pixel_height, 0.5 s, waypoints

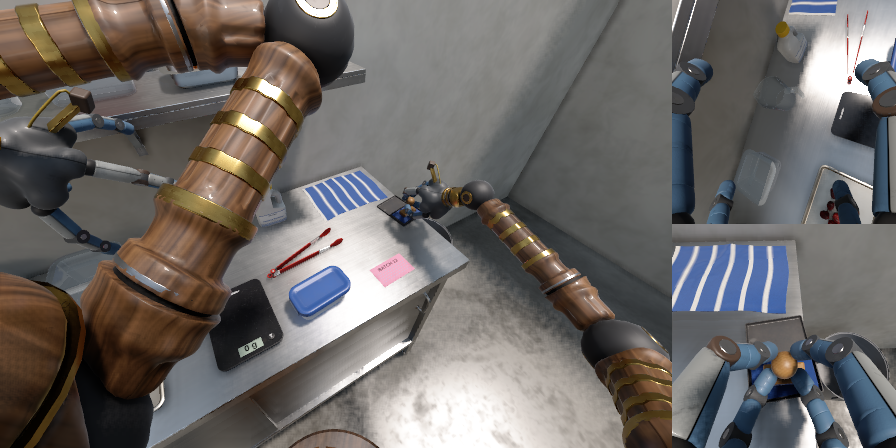R 276 645 760, -37 64 67, 84 54 -6, 29, tips 0 -23 179, 24 0 180, 0 25 180, -25 0 179. L -390 295 387, 7 78 62, 100 -4 -6, 195, tips 0 110 179, 110 0 179, 0 -110 179, -110 0 179. Camera 725, 0 71 70, 100 0 0

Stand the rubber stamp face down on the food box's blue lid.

R410200080500500500482t500512494i482500491m500482491r516501492 L117186430
